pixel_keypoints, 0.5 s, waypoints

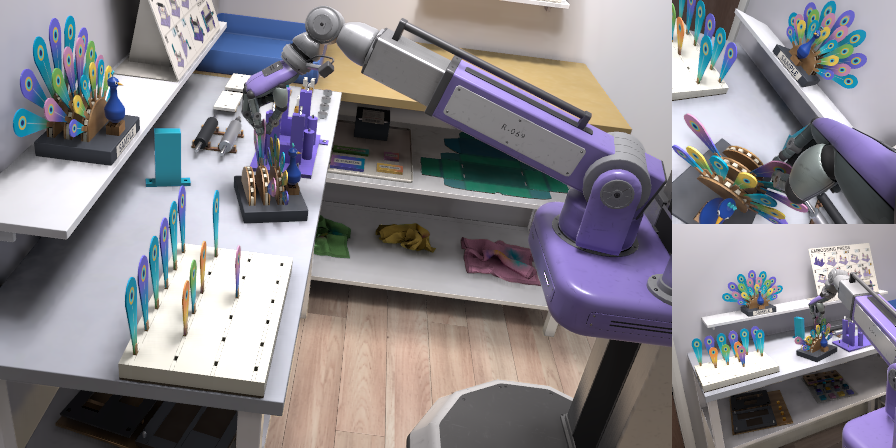R -143 -188 1403, -11 84 53, -96 5 -28, 2, tips 14 37 122, 24 54 121, 6 54 123, -8 28 65, -17 31 57. Base. Camera 698, 11 -85 -51

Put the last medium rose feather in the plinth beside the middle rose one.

R431243483436331485418332483t501495500i500507502m500508500r499502508l499500508 B500500500
